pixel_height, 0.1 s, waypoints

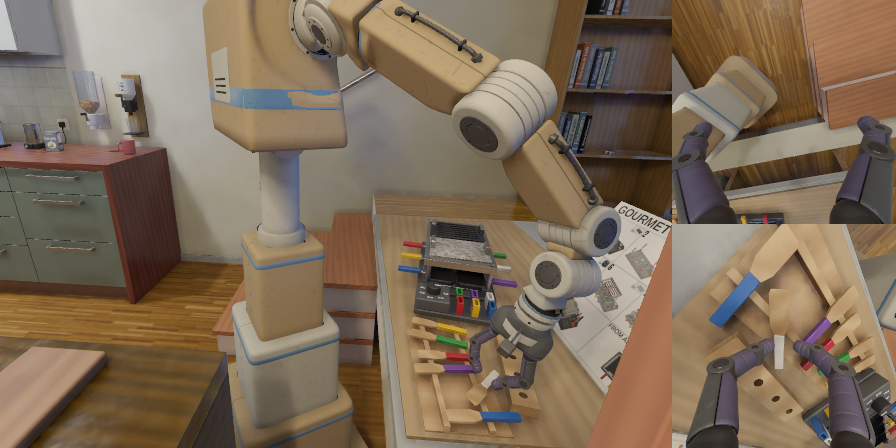R 282 464 496, -21 96 19, -65 -29 70, 21, tips 0 -19 146, 0 18 146. L -225 335 1294, 0 100 0, 27 -1 96, 126, tips 0 90 136, 0 -90 137. Base. Camera 515, 1 35 94, 100 -3 0

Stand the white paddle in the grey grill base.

R486380035500499501492t500504500i500496500 L272183179500500500499t500501499i500500500 B500500501
